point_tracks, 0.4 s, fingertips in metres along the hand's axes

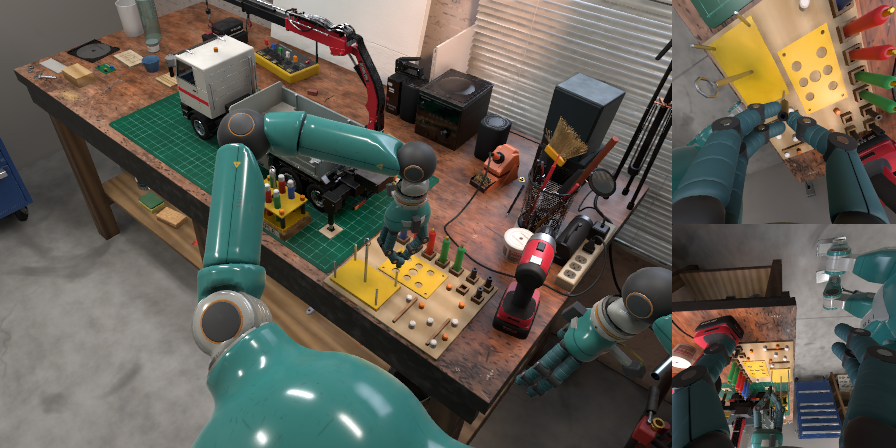R 339 214 861, -25 53 81, -67 51 -54, 110, tips 0 -64 146, 12 63 147, -12 63 147. L 132 62 1089, -2 72 69, 95 -20 24, 2, tips 0 11 146, 12 -11 147, -12 -5 145. Base. Camera 1735, 0 -73 -69
0: (595.0, 328.9, 0.764)
1: (564.7, 331.6, 0.896)
2: (527.7, 384.1, 0.826)
3 thumb: (0.000, -0.064, 0.146)
4 index: (0.012, 0.063, 0.147)
5 middle: (-0.012, 0.063, 0.147)
10: (407.2, 210.0, 1.006)
11: (405.3, 252.6, 1.092)
12: (395.5, 254.9, 1.087)
13 thumb: (0.000, 0.011, 0.146)
14 index: (0.012, -0.011, 0.147)
15 middle: (-0.012, -0.005, 0.145)
base: (0.000, 0.000, 0.000)

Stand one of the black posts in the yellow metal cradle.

0: (595.2, 328.7, 0.764)
1: (564.9, 331.4, 0.896)
2: (527.9, 384.0, 0.826)
10: (406.5, 213.2, 1.012)
11: (404.1, 255.5, 1.097)
12: (395.1, 257.6, 1.092)
13 thumb: (0.000, 0.008, 0.144)
14 index: (0.012, -0.006, 0.146)
15 middle: (-0.012, -0.006, 0.146)
